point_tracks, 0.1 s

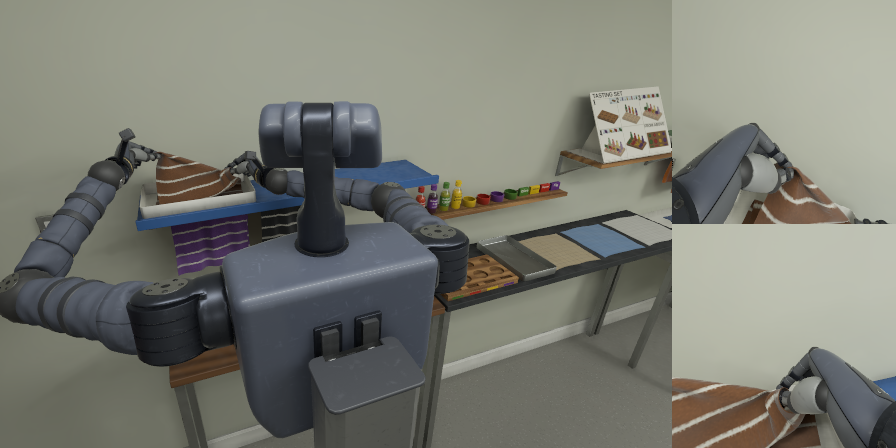R -330 -165 1262, -88 23 41, 5 -81 58, 0, tips 14 41 126, 16 53 126, 6 45 63, -10 43 56, -22 42 51. L -498 -191 1134, 46 -6 89, 74 57 -34, 0, tips 14 -41 125, 17 -52 126, 6 -45 63, -11 -43 56, -22 -42 51. Base. Camera 1816, -1 -89 -45
0: (258.9, 157.5, 1.213)
1: (226.6, 171.5, 1.257)
2: (227.9, 166.7, 1.268)
3: (0.014, 0.041, 0.126)
4: (0.016, 0.053, 0.126)
5: (0.006, 0.045, 0.063)
6: (-0.010, 0.043, 0.056)
7: (-0.022, 0.042, 0.051)
10: (113.0, 149.5, 1.028)
11: (156.0, 155.6, 1.131)
12: (151.7, 151.9, 1.138)
13: (0.014, -0.041, 0.125)
14: (0.017, -0.052, 0.126)
15: (0.006, -0.045, 0.063)
16: (-0.011, -0.043, 0.056)
17: (-0.022, -0.042, 0.051)
base: (0.000, 0.000, 0.000)

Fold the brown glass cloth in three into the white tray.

0: (259.3, 158.9, 1.210)
1: (227.2, 173.4, 1.254)
2: (228.5, 168.6, 1.265)
3: (0.016, 0.052, 0.122)
4: (0.018, 0.042, 0.122)
5: (0.007, 0.045, 0.063)
7: (-0.021, 0.041, 0.051)
10: (114.1, 153.7, 1.024)
11: (157.0, 160.1, 1.127)
12: (152.7, 156.3, 1.134)
13: (0.016, -0.051, 0.122)
14: (0.018, -0.041, 0.122)
17: (-0.021, -0.042, 0.051)
base: (0.000, 0.000, -0.001)
